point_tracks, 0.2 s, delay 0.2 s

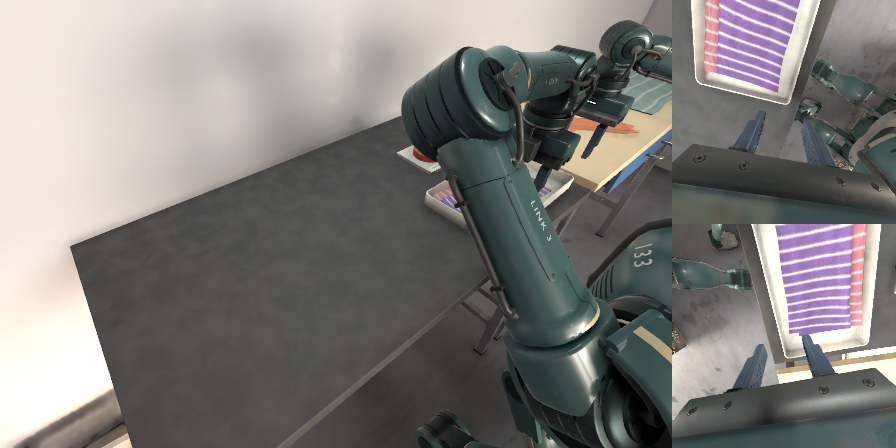R 515 -168 765, 0 74 67, -65 -51 56, 50. L 335 -68 653, 1 74 67, 66 50 -56, 50. Base. Camera 540, 0 -74 -68
0: (599.2, 91.0, 0.684)
1: (588.5, 152.2, 0.745)
2: (555.4, 139.8, 0.785)
10: (540.4, 126.5, 0.572)
11: (534.0, 195.0, 0.633)
12: (498.0, 178.1, 0.672)
base: (0.000, 0.000, 0.000)

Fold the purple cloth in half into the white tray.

0: (602.0, 90.7, 0.681)
1: (591.3, 152.3, 0.741)
2: (557.9, 140.1, 0.780)
10: (543.7, 127.0, 0.567)
11: (537.2, 196.0, 0.628)
12: (500.8, 179.1, 0.668)
